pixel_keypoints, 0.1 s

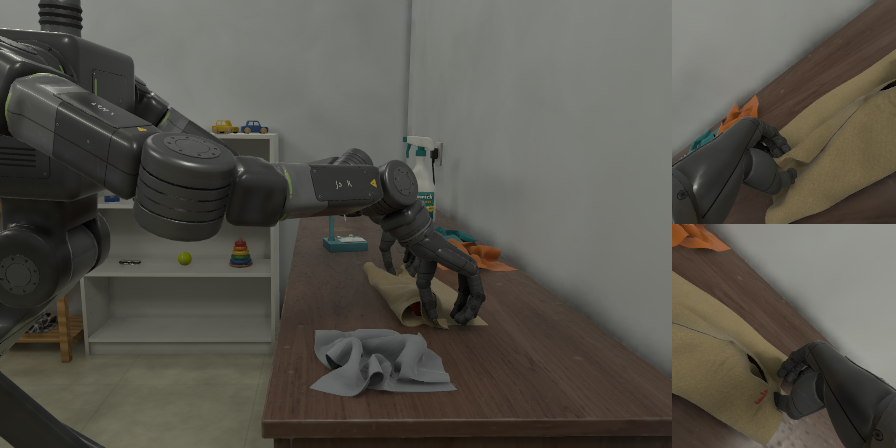R 169 137 842, -1 98 19, 99 -2 16, 23, tips 15 28 124, 21 65 126, 4 66 125, -13 65 122, -27 67 110. L 131 92 1077, -1 98 19, -99 2 -16, 22, tips 15 -28 124, 21 -66 126, 4 -65 125, -13 -66 121, -27 -68 110. Base. Camera 1108, 1 -98 -18

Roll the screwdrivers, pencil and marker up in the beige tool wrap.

R612507497594621497623619497t500500500i500500501m500499501r500500500l499500500 L566471499556560499573559498t500501500i500500500m500500500r500500500l500500500 B500500500
